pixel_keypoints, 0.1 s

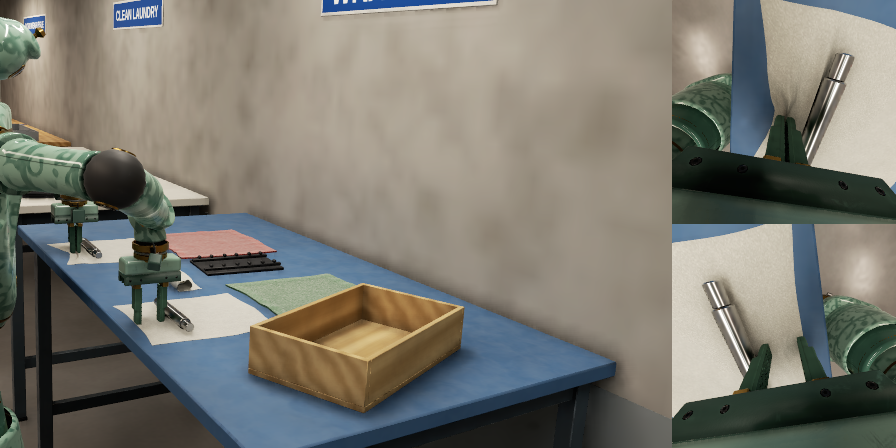R -371 183 1433, -7 98 19, -84 5 -54, 35. L -695 65 1923, -6 98 20, 84 -6 54, 2. Base. Camera 496, 6 -98 -20

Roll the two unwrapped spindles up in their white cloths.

R316549502327634500303639503 L240469500247534501234535499
